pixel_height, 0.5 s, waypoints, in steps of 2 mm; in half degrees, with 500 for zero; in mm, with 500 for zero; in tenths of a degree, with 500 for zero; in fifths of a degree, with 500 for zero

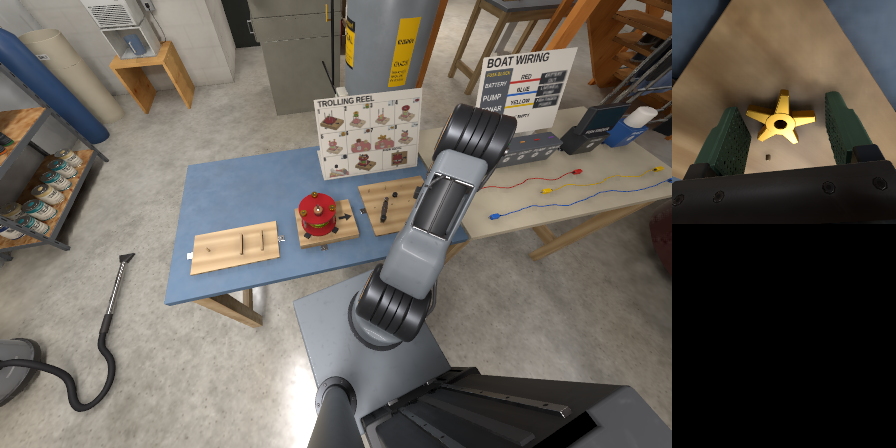R 327 694 504, 0 100 0, -35 0 -94, 67. Base. Head -22 58. Camera 1536, 0 85 53, 100 0 0

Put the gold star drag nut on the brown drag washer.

R421207421500500500460 B500500500
